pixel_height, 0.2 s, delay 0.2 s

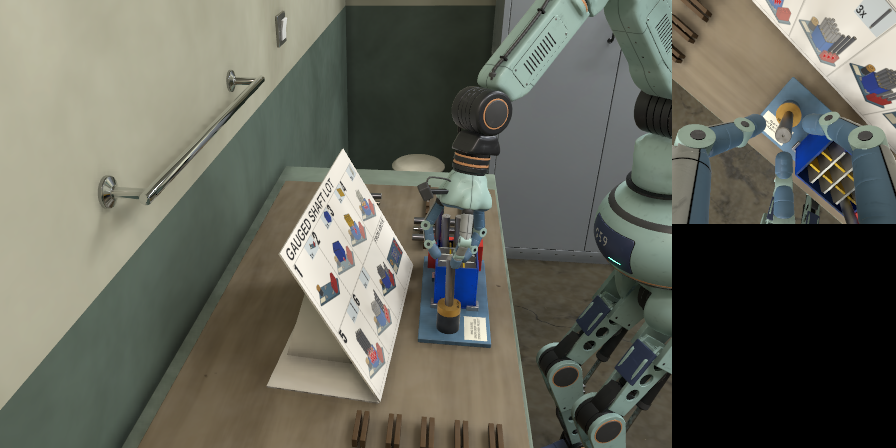R 187 574 943, -17 96 -21, -4 21 98, 40, tips 0 -28 146, 24 14 147, -24 14 146. Base. Camera 750, -1 47 88, 100 3 0

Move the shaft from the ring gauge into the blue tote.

R451254177525491482501t500500500i499500500m500501500 B500500500
